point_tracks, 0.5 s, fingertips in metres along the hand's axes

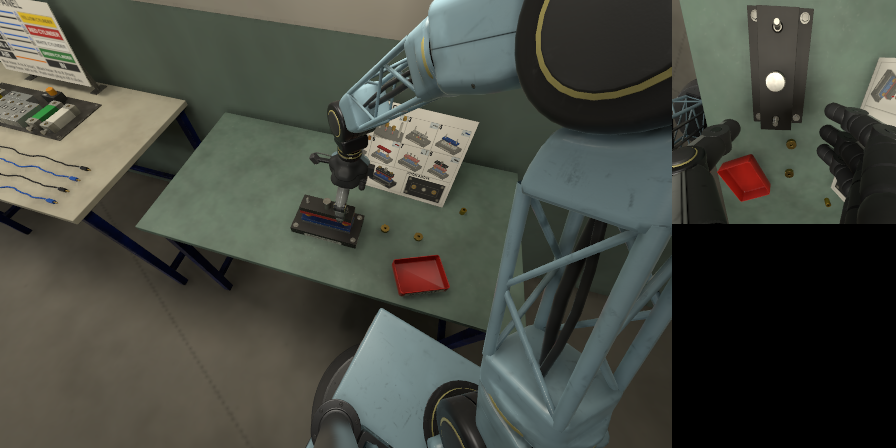R 33 -79 800, 0 51 86, 30 -82 49, 102, tips 0 -68 176, 30 58 178, 0 57 178, -30 58 178. Camera 821, 0 -51 -86
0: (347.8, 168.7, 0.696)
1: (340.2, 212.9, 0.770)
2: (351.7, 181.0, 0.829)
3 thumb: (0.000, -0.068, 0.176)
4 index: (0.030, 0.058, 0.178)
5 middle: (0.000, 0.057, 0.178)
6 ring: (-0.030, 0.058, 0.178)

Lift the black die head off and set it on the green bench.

0: (325.1, 178.4, 0.737)
1: (321.4, 215.6, 0.818)
2: (330.7, 192.3, 0.863)
3 thumb: (0.000, -0.053, 0.176)
4 index: (0.030, 0.043, 0.178)
5 middle: (0.000, 0.042, 0.178)
6 ring: (-0.030, 0.043, 0.178)
